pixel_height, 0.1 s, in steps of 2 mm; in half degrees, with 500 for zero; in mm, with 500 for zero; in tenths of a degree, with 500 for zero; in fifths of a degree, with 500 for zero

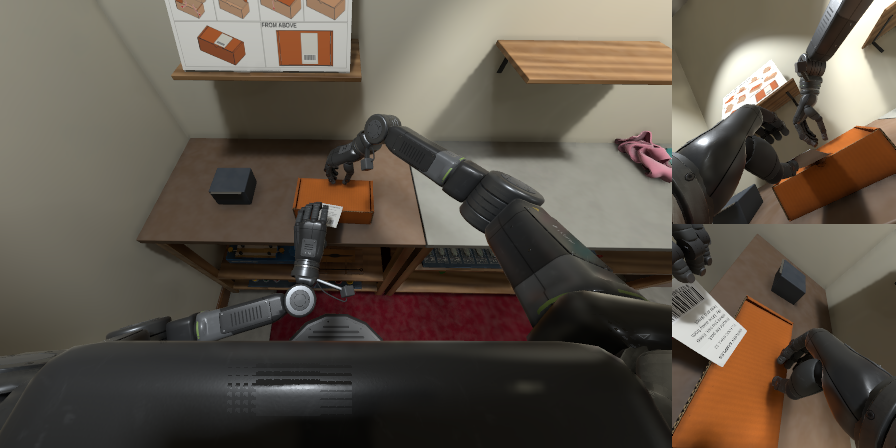R 11 548 495, 0 100 0, -97 0 25, 20, tips 15 30 125, 21 65 126, 4 65 126, -12 64 122, -28 66 110. L -35 512 327, 11 47 88, -6 89 -46, 43, tips 15 -16 124, 21 -74 125, 4 -74 125, -12 -75 122, -28 -76 109. Base. Head 0 58. Camera 1410, 0 86 51, 100 0 0

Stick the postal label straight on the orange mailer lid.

R338184431500500500499t500500500i500498500m500499500r500500500l500500500 L322217449500500500501t501500500i500500500m500500500r500500500l500500500 B500500500
